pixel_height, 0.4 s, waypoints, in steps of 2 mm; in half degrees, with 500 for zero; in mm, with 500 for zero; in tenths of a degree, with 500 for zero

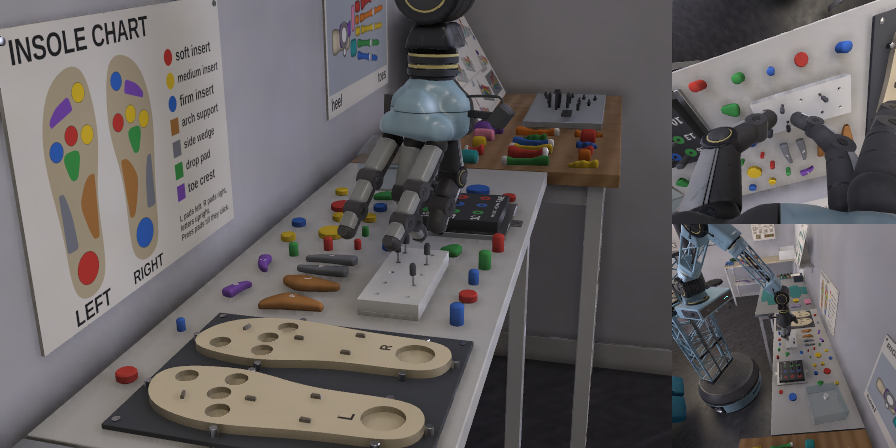R 102 332 974, -4 100 -5, -61 -6 -79, 17, tips 0 -22 176, 30 122 159, 0 19 178, -30 124 157. Base. Camera 1210, -1 32 95, 100 3 0

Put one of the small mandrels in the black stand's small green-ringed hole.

R427228434500500500498t500500500i500503497m500498500r500500500 B500500500
